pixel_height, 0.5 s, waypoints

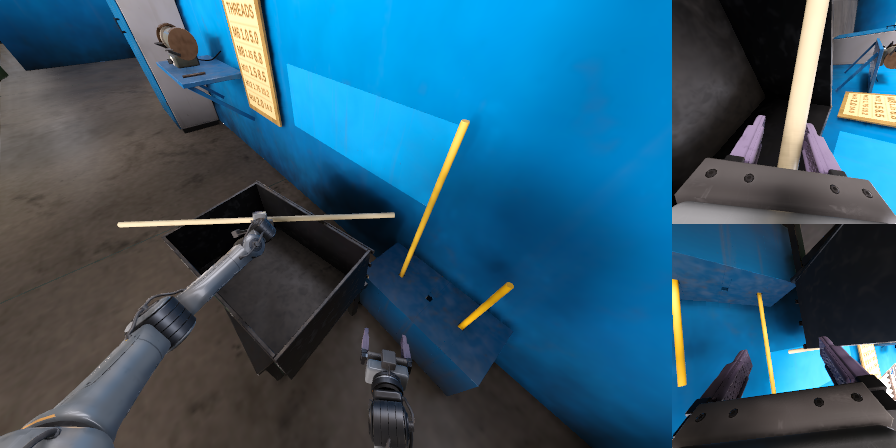R 138 685 196, 17 45 88, -98 0 19, 94. L -324 683 658, -37 54 76, -3 -82 57, 52. Base. Head 24 47. Camera 954, 0 73 68, 100 0 0

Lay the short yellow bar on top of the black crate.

R383337270 L259221302500500500542 B500500500
